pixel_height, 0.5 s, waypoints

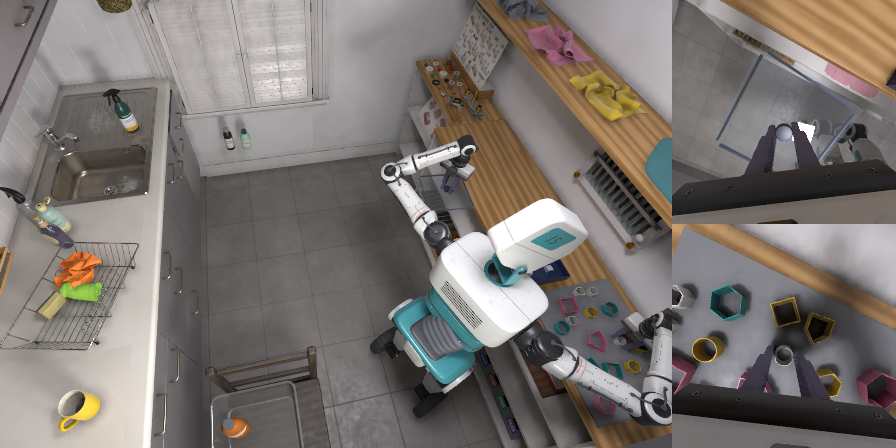R 1140 1380 413, 13 99 7, 48 0 -88, 40. L 532 1240 1030, 0 100 -1, 73 0 -68, 29. Base. Camera 1408, 3 83 56, 100 -4 0

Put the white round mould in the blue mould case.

R620340029500500500488 L446188169500500500490 B500500500
